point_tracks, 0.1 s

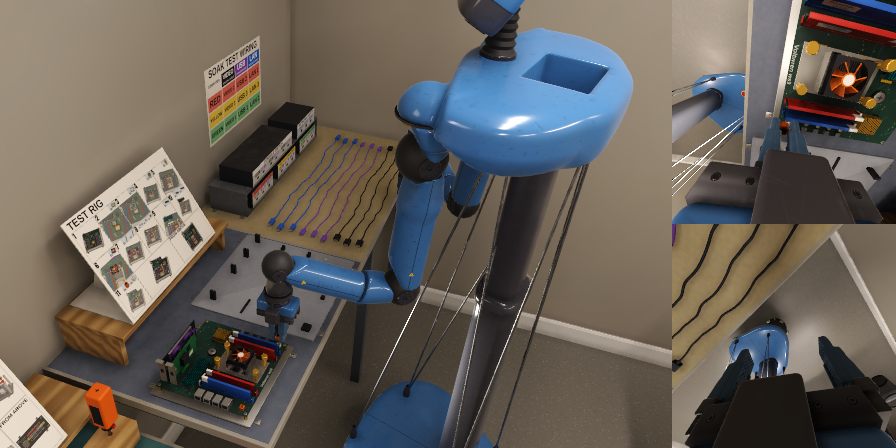R 269 -128 2080, -5 82 58, 77 -33 55, 94. L -145 278 1469, -5 81 58, -94 -23 24, 13. Base. Camera 1178, 5 -82 -58
0: (414.9, 157.5, 2.011)
1: (399.1, 191.9, 2.049)
2: (421.4, 182.3, 2.111)
10: (277.3, 298.3, 1.399)
11: (271.6, 331.5, 1.473)
12: (283.8, 335.1, 1.465)
base: (0.000, 0.000, 0.000)

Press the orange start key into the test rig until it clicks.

10: (265.1, 312.7, 1.350)
11: (262.0, 347.2, 1.422)
12: (269.5, 349.5, 1.417)
